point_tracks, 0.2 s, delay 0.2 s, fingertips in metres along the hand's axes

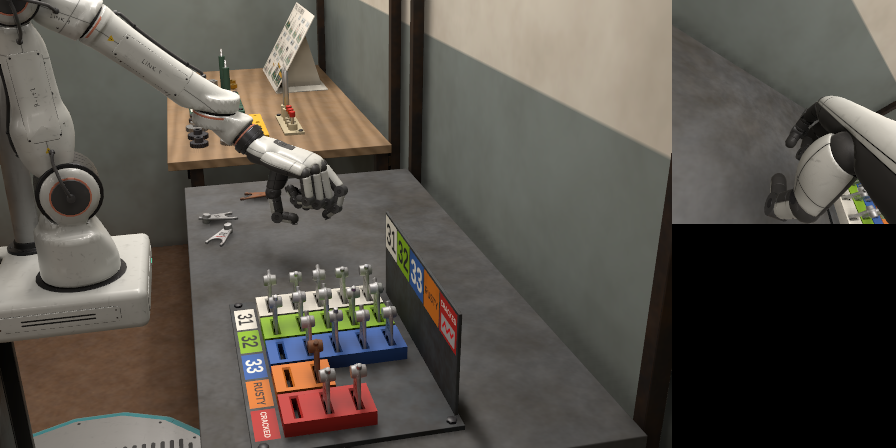R -49 -3 1575, 20 95 24, 96 -14 -25, 29, tips 23 31 156, 23 102 157, 9 62 105, -14 57 94, -30 55 85. Base. Camera 665, -2 -92 -38
0: (297.8, 163.2, 1.547)
1: (298.7, 223.2, 1.581)
2: (322.1, 219.8, 1.569)
3 thumb: (0.023, 0.031, 0.156)
4 index: (0.023, 0.102, 0.157)
5 middle: (0.009, 0.062, 0.105)
6 ring: (-0.014, 0.057, 0.094)
7 little: (-0.030, 0.055, 0.085)
base: (0.000, 0.000, 0.000)

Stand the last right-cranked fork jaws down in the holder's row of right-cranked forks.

0: (267.5, 161.5, 1.611)
1: (270.4, 215.9, 1.664)
2: (289.2, 216.3, 1.638)
3 thumb: (0.023, 0.032, 0.155)
7 little: (-0.030, 0.056, 0.084)
